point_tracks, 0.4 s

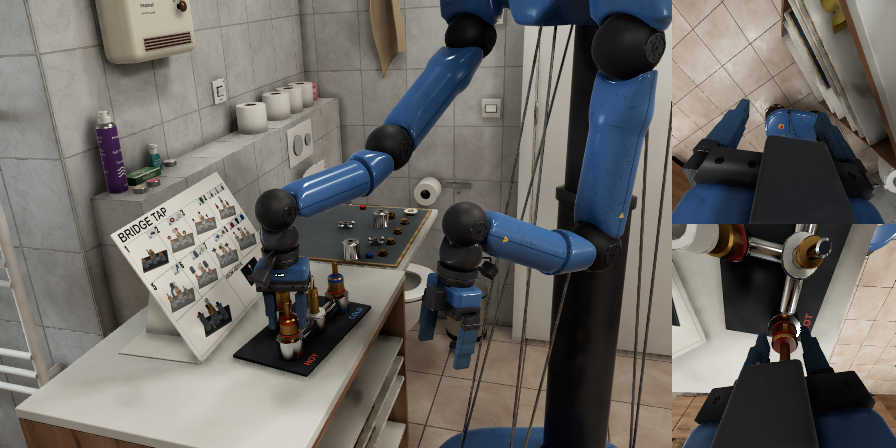R -91 183 1166, 6 93 35, 99 -2 -13, 46. L 187 214 1069, -11 96 27, -44 -29 85, 94. Base. Camera 1564, -7 -93 -36
0: (280.8, 262.0, 1.124)
1: (269.9, 319.7, 1.170)
2: (303.9, 319.6, 1.162)
10: (453.8, 281.8, 1.037)
11: (423.9, 331.4, 1.118)
12: (462.6, 361.8, 1.021)
base: (0.000, 0.000, 0.000)

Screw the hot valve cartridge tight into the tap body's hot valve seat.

0: (281.2, 262.2, 1.125)
1: (271.5, 324.9, 1.153)
2: (302.9, 314.9, 1.181)
10: (453.8, 281.8, 1.037)
11: (423.9, 331.5, 1.117)
12: (462.7, 361.9, 1.021)
